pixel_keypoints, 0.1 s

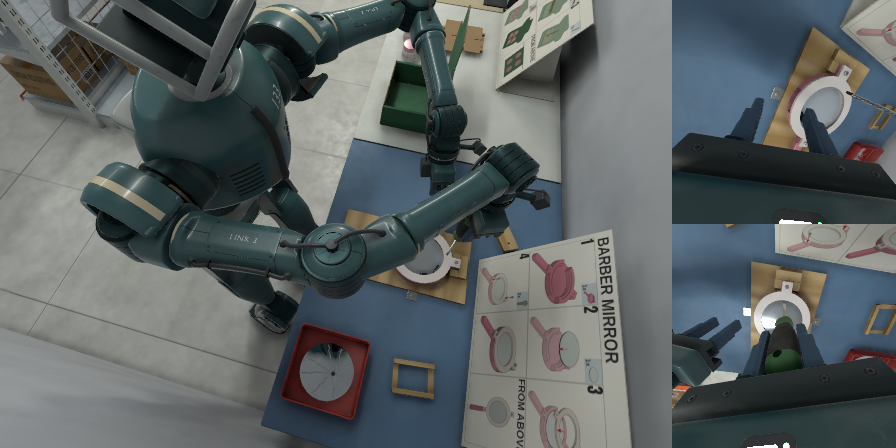R 263 8 724, 0 44 90, 11 89 -44, 33. L 246 -62 882, 7 72 69, -7 69 -72, 52. Base. Camera 856, 1 -45 -89

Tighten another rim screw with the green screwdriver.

R638455503614495491621506513 L604400500599476500596448500
